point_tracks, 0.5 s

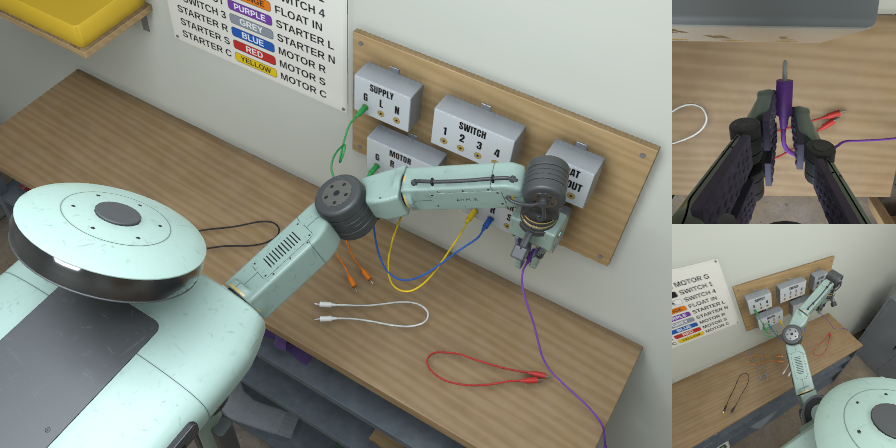R 367 63 1438, 10 53 84, 84 41 -36, 11. Base. Camera 1410, -1 -64 -77
0: (536.0, 223.0, 1.337)
1: (520.8, 253.0, 1.444)
2: (535.9, 259.9, 1.432)
base: (0.000, 0.000, 0.000)

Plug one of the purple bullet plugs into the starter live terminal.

0: (536.0, 222.9, 1.337)
1: (523.4, 254.1, 1.442)
2: (533.2, 258.7, 1.434)
